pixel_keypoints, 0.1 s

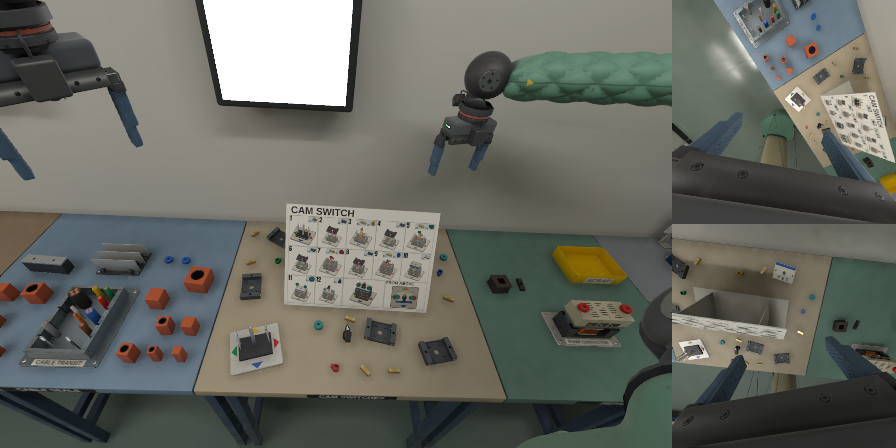R 289 -140 749, -8 76 65, 94 -15 29, 110. L -319 -92 385, -5 73 68, 71 -45 54, 110. Base. Camera 1681, 5 -73 -69

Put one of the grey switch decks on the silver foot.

R631359511590431512635425506 L186228500302366500183417500 B500500500
